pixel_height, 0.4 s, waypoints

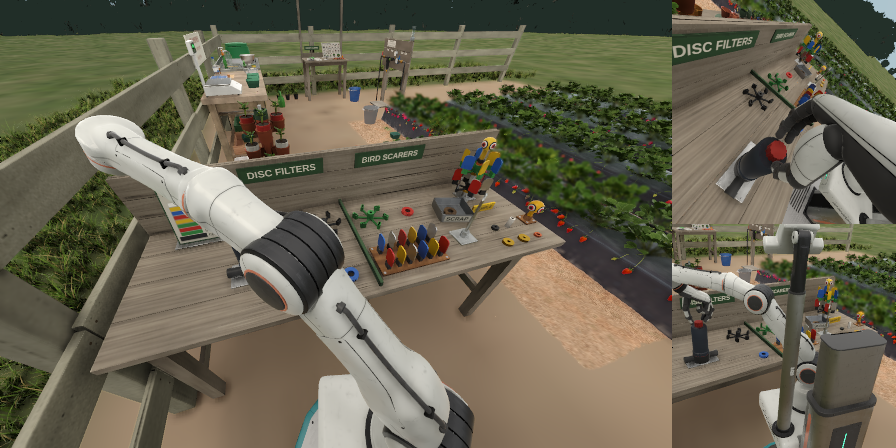R -286 428 472, 0 100 1, 91 0 42, 45, tips 18 33 175, 35 98 177, 10 101 178, -14 59 82, -31 58 74. Base. Camera 670, 0 68 74, 100 0 0

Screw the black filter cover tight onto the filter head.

R230207302500478500520t503491501i499511500m499508500r500498509l501499506 B500500500
